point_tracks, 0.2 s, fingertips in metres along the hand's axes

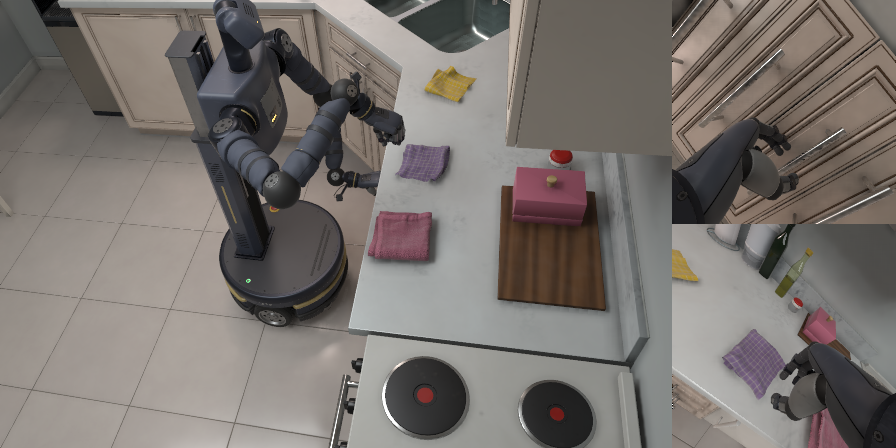R 158 -234 1681, 16 63 76, 98 -3 -19, 12, tips 15 28 125, 15 66 126, 7 44 74, -10 40 66, -22 39 60. L 211 -110 2262, 77 51 39, -61 38 69, 35, tips 15 -22 125, 23 -72 126, 6 -71 125, -10 -40 66, -22 -39 60. Base. Camera 2196, -11 -63 -77
0: (386.5, 107.8, 1.590)
1: (384.8, 141.0, 1.684)
2: (396.2, 140.4, 1.678)
3 thumb: (0.015, 0.028, 0.125)
4 index: (0.015, 0.066, 0.126)
5 middle: (0.007, 0.044, 0.074)
6 ring: (-0.010, 0.040, 0.066)
7 little: (-0.022, 0.039, 0.060)
10: (366.8, 177.4, 2.215)
11: (385.3, 197.2, 2.281)
12: (394.9, 191.3, 2.243)
13 thumb: (0.015, -0.022, 0.125)
14 index: (0.023, -0.072, 0.126)
15 middle: (0.006, -0.071, 0.125)
16 ring: (-0.010, -0.040, 0.066)
17 little: (-0.022, -0.039, 0.060)
base: (0.000, 0.000, 0.000)

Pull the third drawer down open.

0: (386.6, 107.8, 1.590)
1: (384.9, 141.0, 1.684)
2: (396.2, 140.4, 1.678)
3 thumb: (0.015, 0.027, 0.125)
7 little: (-0.021, 0.039, 0.060)
10: (368.2, 178.4, 2.219)
11: (386.9, 198.3, 2.285)
12: (396.4, 192.3, 2.247)
13 thumb: (0.015, -0.022, 0.124)
14 index: (0.023, -0.072, 0.125)
17 little: (-0.021, -0.039, 0.060)
